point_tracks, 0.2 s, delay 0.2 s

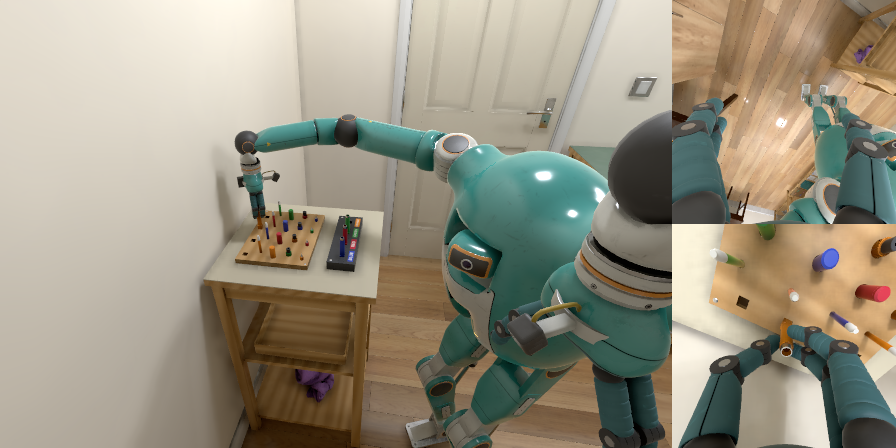R -255 -38 1139, 0 83 55, 36 51 -78, 5, tips 0 -12 146, 12 12 147, -12 9 147. L 206 163 333, 1 83 56, -26 -53 80, 126, tips 0 75 145, 12 -74 147, -12 -74 147. Base. Camera 1525, -1 -83 -55
0: (251.8, 178.0, 1.073)
1: (256.1, 209.5, 1.149)
2: (257.5, 213.1, 1.129)
3: (0.000, -0.012, 0.146)
4: (0.012, 0.012, 0.147)
5: (-0.012, 0.009, 0.147)
10: (603.0, 306.3, 0.266)
11: (501.3, 333.7, 0.392)
12: (620.4, 480.6, 0.274)
13: (0.000, 0.075, 0.145)
14: (0.012, -0.074, 0.147)
15: (-0.012, -0.074, 0.147)
base: (0.000, 0.000, 0.000)

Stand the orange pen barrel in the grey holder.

0: (250.8, 171.1, 1.060)
1: (255.4, 203.7, 1.134)
2: (256.5, 206.7, 1.119)
3: (0.000, -0.010, 0.145)
4: (0.012, 0.010, 0.146)
5: (-0.012, 0.007, 0.146)
10: (603.2, 306.2, 0.266)
11: (501.4, 333.6, 0.392)
12: (620.6, 480.6, 0.274)
